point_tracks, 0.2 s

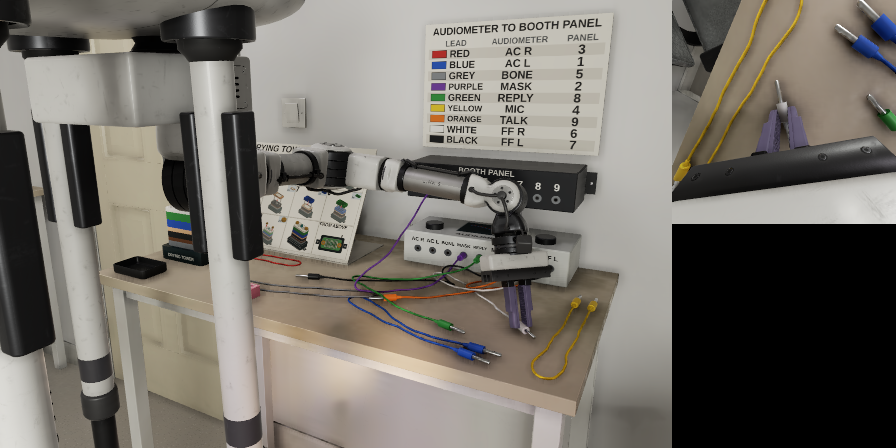R 330 173 980, 8 99 -11, -99 6 -16, 12. Base. Camera 438, -1 -97 -26
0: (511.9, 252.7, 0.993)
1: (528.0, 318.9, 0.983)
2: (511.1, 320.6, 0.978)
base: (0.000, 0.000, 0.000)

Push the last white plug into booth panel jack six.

0: (512.1, 249.6, 0.992)
1: (525.1, 316.1, 0.980)
2: (514.4, 317.2, 0.977)
